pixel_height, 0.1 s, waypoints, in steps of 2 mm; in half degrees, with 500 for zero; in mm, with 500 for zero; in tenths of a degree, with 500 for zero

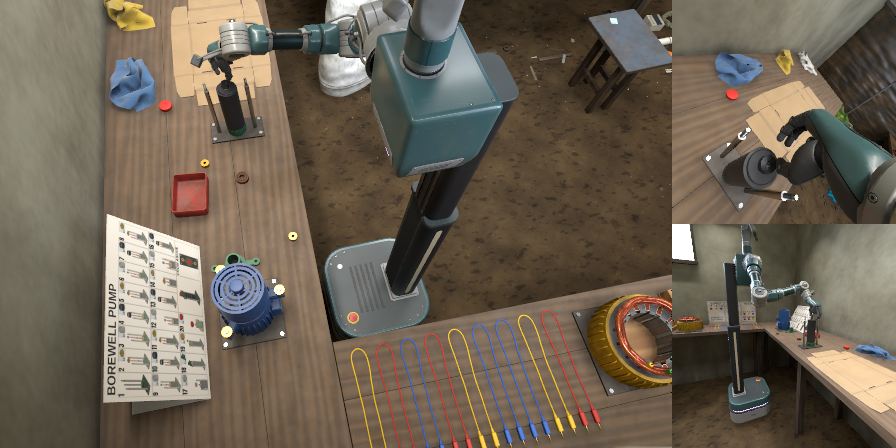R -295 1012 957, 0 100 0, -58 0 82, 24, tips 10 31 122, 24 70 125, 6 70 125, -10 40 66, -21 39 59. Base. Camera 2036, 2 90 43, 100 -3 0

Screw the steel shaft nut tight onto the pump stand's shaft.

R223078512500500500514t504485503i500499500m500500500r500500500l500500500 B500500500
